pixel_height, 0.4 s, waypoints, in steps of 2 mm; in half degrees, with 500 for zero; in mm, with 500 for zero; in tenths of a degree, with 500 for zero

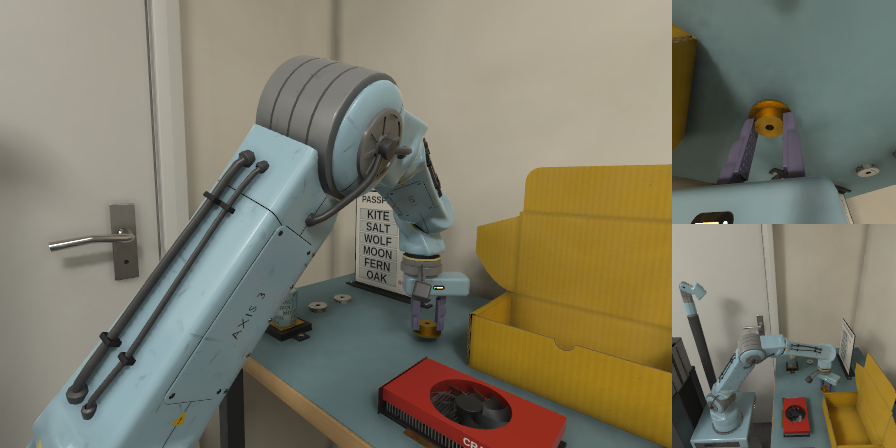R 147 241 562, 0 100 1, -100 0 1, 29. Base. Camera 1125, 0 12 99, 100 -1 0

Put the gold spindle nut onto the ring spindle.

R386301458500426500471 B500499500
